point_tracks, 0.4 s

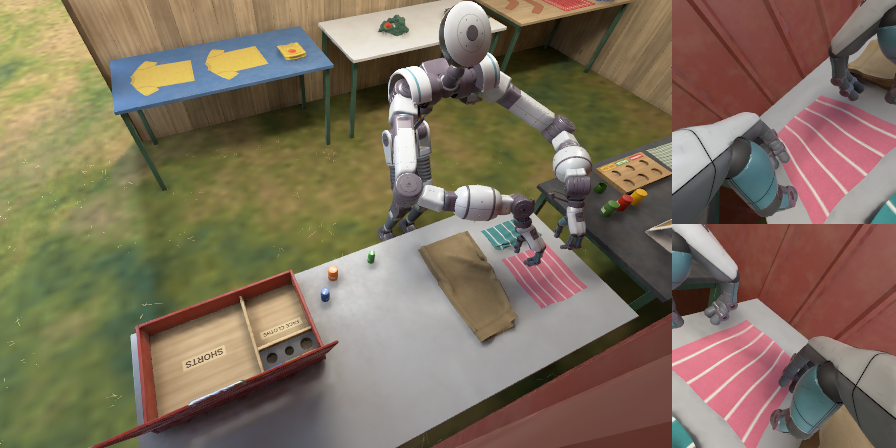R 809 133 1507, -1 62 79, 55 66 -51, 38, tips 21 29 153, 30 87 154, 6 87 154. L 1004 72 1556, 0 61 79, -18 -78 60, 39, tips 21 -29 153, 30 -88 155, 6 -88 154. Base. Camera 1369, 0 -62 -78
0: (535.3, 237.6, 1.412)
1: (517.0, 249.2, 1.521)
2: (528.1, 258.6, 1.492)
3: (0.021, 0.029, 0.153)
4: (0.030, 0.087, 0.154)
5: (0.006, 0.087, 0.154)
10: (575.0, 222.6, 1.461)
11: (556.7, 233.9, 1.574)
12: (564.3, 244.6, 1.538)
13: (0.021, -0.029, 0.153)
14: (0.030, -0.088, 0.155)
15: (0.006, -0.088, 0.154)
base: (0.000, 0.000, 0.000)

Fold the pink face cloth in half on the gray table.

0: (540.9, 251.4, 1.407)
1: (521.7, 261.7, 1.518)
2: (534.1, 272.4, 1.485)
3: (0.021, 0.026, 0.153)
4: (0.030, 0.090, 0.154)
5: (0.006, 0.091, 0.154)
10: (578.9, 236.2, 1.455)
11: (560.0, 246.3, 1.569)
12: (568.4, 258.0, 1.530)
13: (0.021, -0.026, 0.153)
14: (0.030, -0.089, 0.155)
15: (0.006, -0.090, 0.154)
